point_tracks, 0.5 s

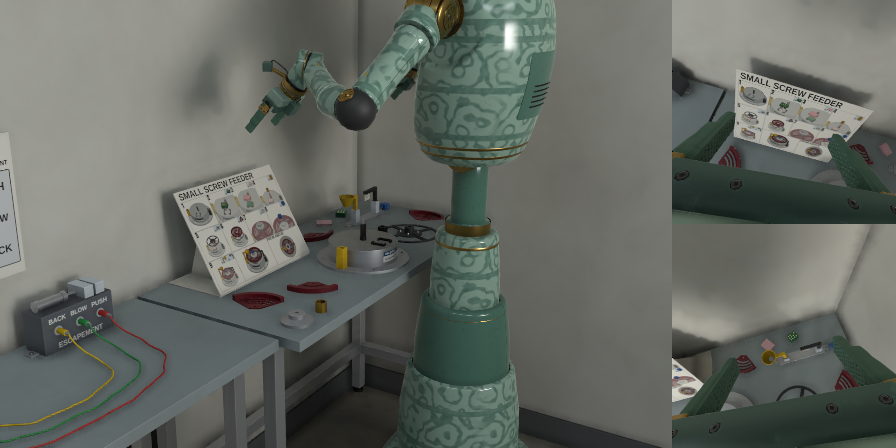R 162 -419 2548, -53 60 60, 60 -23 77, 110. L -190 -264 2023, -60 61 52, 47 -26 84, 110. Base. Camera 784, 0 -96 -29
0: (405.3, 70.4, 2.476)
1: (373.0, 98.6, 2.498)
2: (394.5, 94.3, 2.598)
10: (288.4, 90.7, 1.961)
11: (275.8, 119.0, 2.078)
12: (248.6, 126.5, 1.969)
base: (0.000, 0.000, 0.000)

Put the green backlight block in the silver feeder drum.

0: (404.8, 85.3, 2.490)
1: (372.7, 113.2, 2.511)
2: (394.0, 108.4, 2.611)
10: (288.7, 109.1, 1.974)
11: (276.2, 136.2, 2.092)
12: (249.2, 144.6, 1.982)
